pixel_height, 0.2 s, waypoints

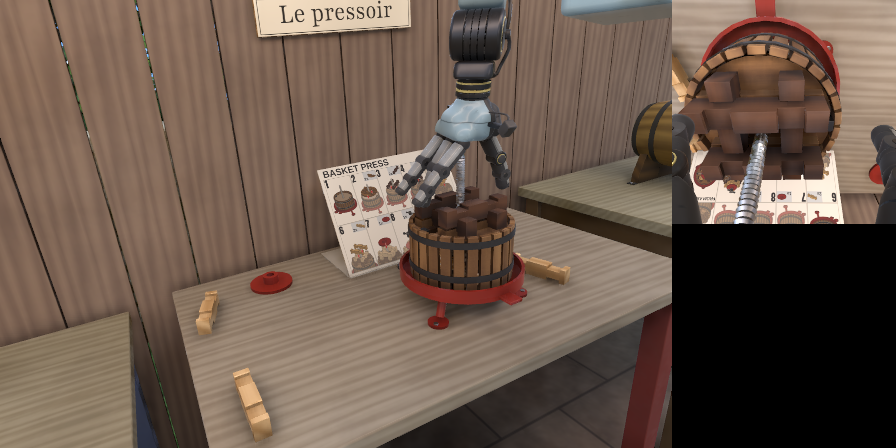R 233 249 821, -3 99 11, -93 1 -37, 152, tips 0 -93 176, 30 124 157, 0 91 178, -30 124 157. Camera 525, -3 34 94, 100 9 0

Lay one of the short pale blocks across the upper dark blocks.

R460188277497504500500t500502500i500501500m500498500r500501499
